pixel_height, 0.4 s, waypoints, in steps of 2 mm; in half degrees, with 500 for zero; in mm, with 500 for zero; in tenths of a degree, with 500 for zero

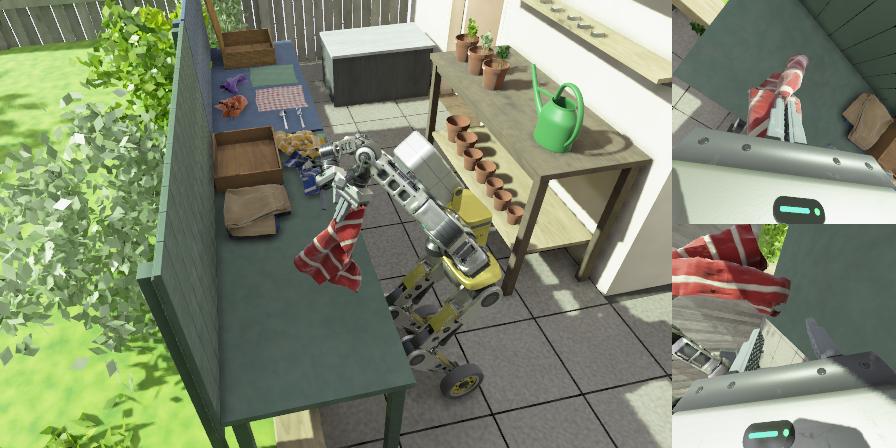R -51 1068 1313, 0 47 -88, -64 68 36, 60. L -16 903 1049, -39 91 -15, -61 -14 78, 3. Base. Camera 2112, -2 66 75, 100 3 0

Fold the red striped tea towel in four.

R329203522 L339215605500500500502 B500500479
